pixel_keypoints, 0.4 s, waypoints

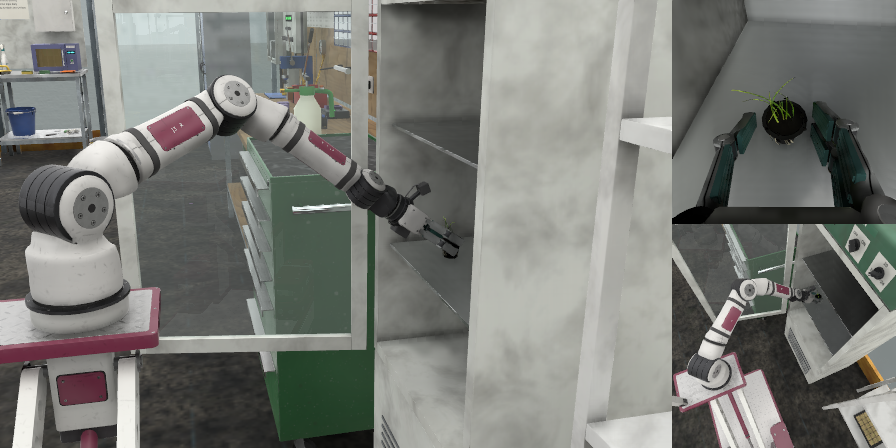R 258 37 1599, 79 47 40, 30 28 -91, 62. Camera 814, -1 -96 -29

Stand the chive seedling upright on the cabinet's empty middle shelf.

R545475484576503489594521479
